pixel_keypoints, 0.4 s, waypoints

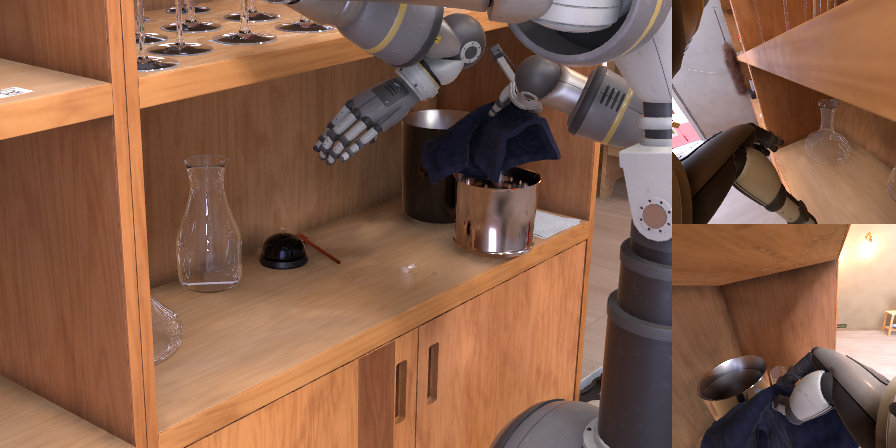R 282 -199 1976, -55 43 72, 65 -32 69, 3, tips 13 32 103, 19 46 107, 8 48 106, -10 43 100, -23 69 92. L 16 -111 1529, -40 69 61, 70 -20 68, 81, tips 13 10 103, 18 -89 104, 3 -89 105, -11 -90 102, -24 -88 86. Camera 718, 0 -94 -33

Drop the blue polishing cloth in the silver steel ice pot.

R703278500655333502661329500t507537475i496472485m496486492r500500500l500500500 L548277500
